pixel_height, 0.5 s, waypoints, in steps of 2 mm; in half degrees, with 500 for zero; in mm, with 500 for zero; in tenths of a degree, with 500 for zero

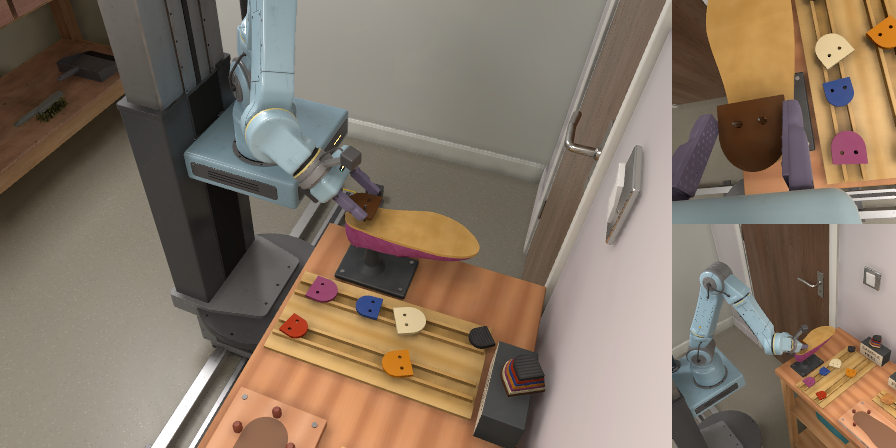R 42 646 668, 73 62 -29, -37 0 -93, 54. Base. Camera 1635, 0 71 70, 100 -1 0

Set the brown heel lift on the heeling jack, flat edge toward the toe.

R359215489500500500490 B500500500
